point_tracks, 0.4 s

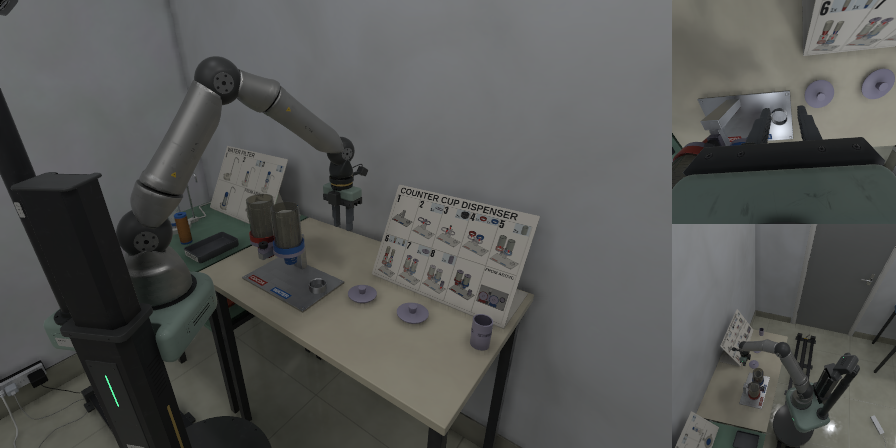R 22 1 1157, 4 90 44, 75 26 -61, 38. Base. Camera 700, -5 -90 -44
0: (340.9, 185.5, 1.104)
1: (335.1, 220.7, 1.174)
2: (349.8, 225.8, 1.139)
base: (0.000, 0.000, 0.000)

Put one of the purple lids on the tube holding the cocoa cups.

0: (357.3, 221.9, 1.077)
1: (350.6, 255.7, 1.148)
2: (366.1, 262.0, 1.112)
